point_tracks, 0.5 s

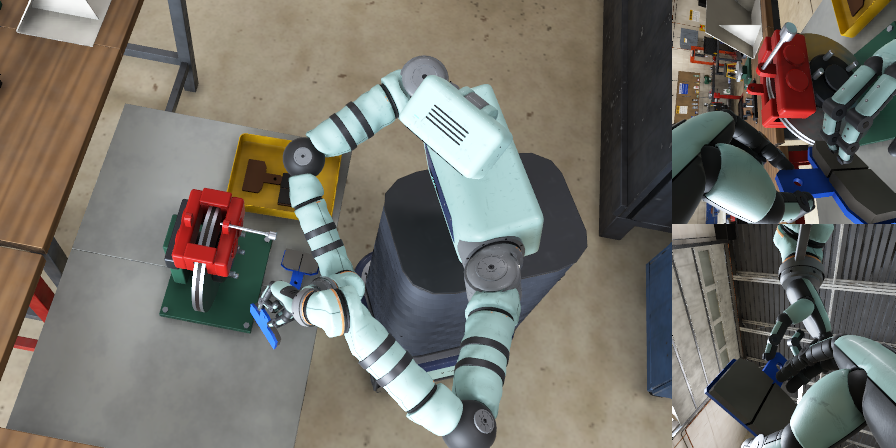R -111 183 1441, -82 47 -33, 10 -45 -89, 53, tips 13 7 105, 18 72 105, 4 72 105. L -127 167 1366, -52 59 62, 52 79 -31, 11, tips 13 -23 105, 12 -56 105, 5 -38 53. Base. Camera 1628, 7 -43 -90
0: (328.8, 286.2, 1.480)
1: (277.6, 323.2, 1.473)
2: (278.6, 310.6, 1.409)
3: (0.013, 0.007, 0.105)
4: (0.018, 0.072, 0.105)
5: (0.004, 0.072, 0.105)
10: (298.2, 278.4, 1.292)
11: (270.3, 320.7, 1.361)
12: (262.0, 306.8, 1.371)
13: (0.013, -0.023, 0.105)
14: (0.012, -0.056, 0.105)
15: (0.005, -0.038, 0.053)
base: (0.000, 0.000, 0.000)

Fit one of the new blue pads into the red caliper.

0: (346.1, 269.6, 1.486)
1: (296.4, 303.2, 1.514)
2: (291.8, 296.6, 1.439)
3: (0.013, 0.004, 0.105)
4: (0.018, 0.075, 0.105)
5: (0.004, 0.075, 0.105)
10: (285.4, 255.9, 1.236)
11: (245.9, 285.6, 1.312)
12: (243.2, 275.0, 1.317)
13: (0.014, -0.043, 0.098)
14: (0.016, -0.037, 0.098)
